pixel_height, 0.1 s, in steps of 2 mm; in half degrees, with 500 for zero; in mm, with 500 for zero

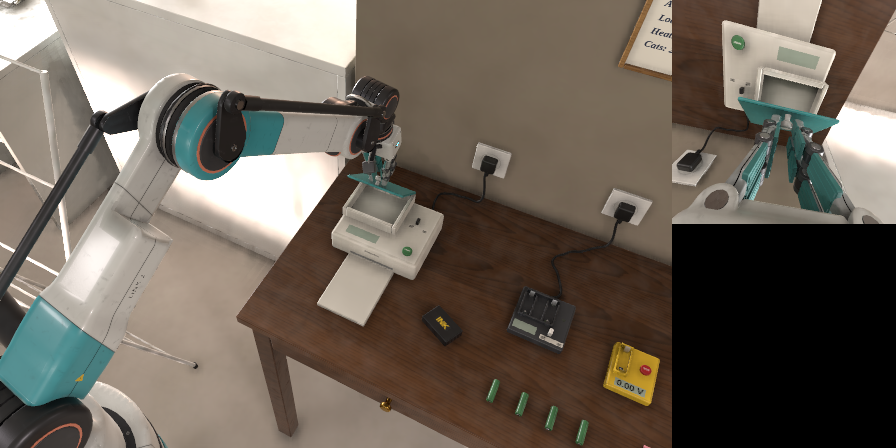R 91 959 914, 11 97 20, -88 0 47, 17. Camera 1932, -1 78 62, 100 1 0

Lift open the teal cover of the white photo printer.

R387155495500500500495
